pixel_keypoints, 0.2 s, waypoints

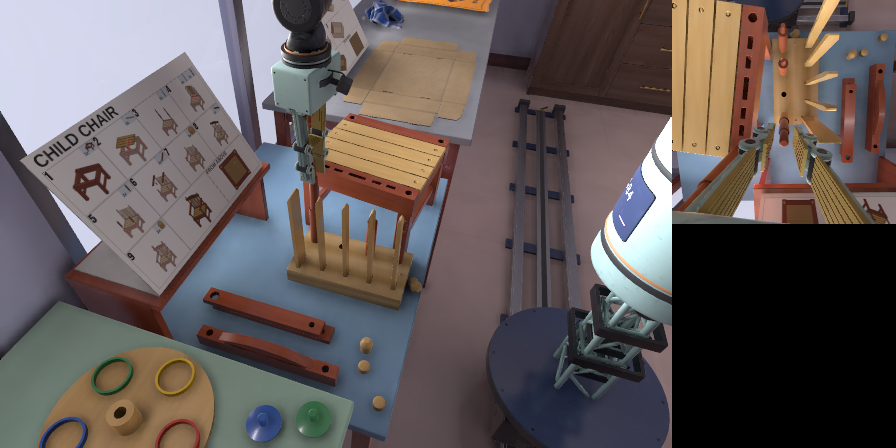R -51 -125 918, 1 72 69, -47 62 -64, 33. Base. Camera 819, 0 -72 -70

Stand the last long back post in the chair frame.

R474366531482426528471445529 B500500500
